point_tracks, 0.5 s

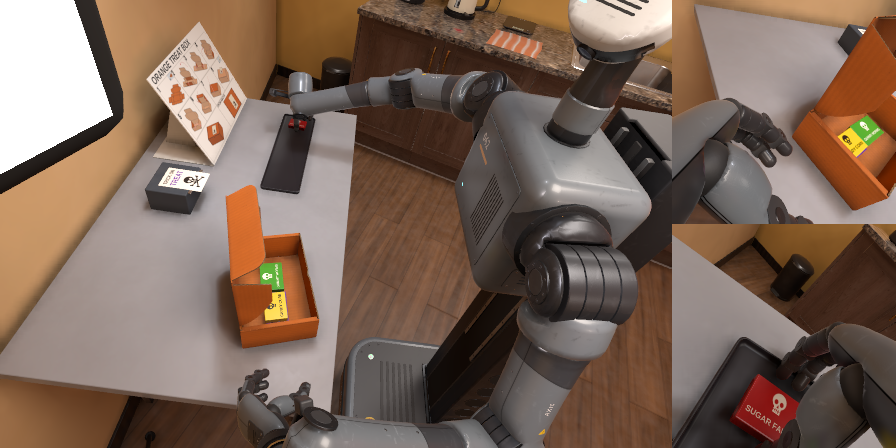R -134 -372 1404, -13 68 72, 16 -71 69, 62, tips 17 7 124, 27 85 125, 6 86 124, -16 86 121. L -91 275 660, 30 -9 95, 95 6 -30, 60, tips 17 -8 124, 27 -85 125, 6 -85 124, -16 -85 121. Base. Camera 804, 12 -68 -73
0: (300.3, 90.3, 1.317)
1: (295.6, 126.8, 1.376)
2: (300.7, 115.1, 1.432)
3: (0.017, 0.007, 0.124)
4: (0.027, 0.085, 0.125)
5: (0.006, 0.086, 0.124)
6: (-0.016, 0.086, 0.121)
10: (244.8, 424.8, 0.546)
11: (303.4, 388.3, 0.648)
12: (260.7, 379.5, 0.672)
13: (0.017, -0.008, 0.124)
14: (0.027, -0.085, 0.125)
15: (0.006, -0.085, 0.124)
16: (-0.016, -0.085, 0.121)
base: (0.000, 0.000, 0.000)

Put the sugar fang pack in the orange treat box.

0: (300.3, 91.0, 1.320)
1: (296.3, 125.9, 1.386)
2: (300.1, 117.2, 1.428)
3: (0.017, 0.019, 0.124)
4: (0.026, 0.074, 0.125)
5: (0.006, 0.074, 0.124)
6: (-0.015, 0.074, 0.121)
10: (244.9, 424.7, 0.546)
11: (303.4, 388.3, 0.648)
12: (260.9, 379.4, 0.672)
